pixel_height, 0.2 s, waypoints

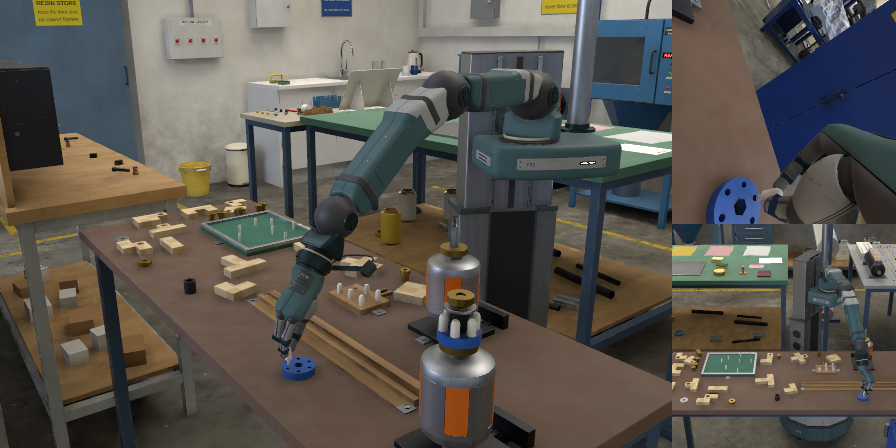R -90 515 968, -23 97 11, -45 0 -89, 0, tips 15 37 124, 16 59 125, 7 44 63. Base. Camera 569, -1 29 96, 100 2 0

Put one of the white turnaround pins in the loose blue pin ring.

R287347052497500502500t502511496i502489496m500500500 B500500500
